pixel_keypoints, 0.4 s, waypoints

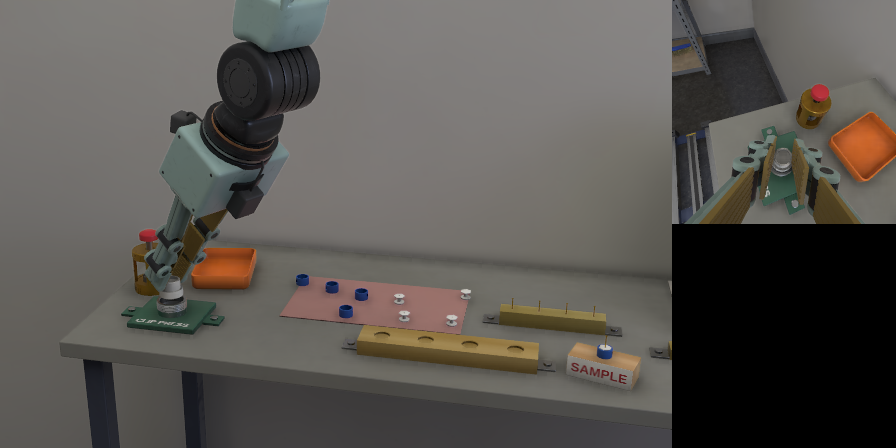R -220 57 1218, -43 65 63, 65 -26 71, 23. Camera 544, 0 -94 -34

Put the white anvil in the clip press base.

R366486503324580504346567502
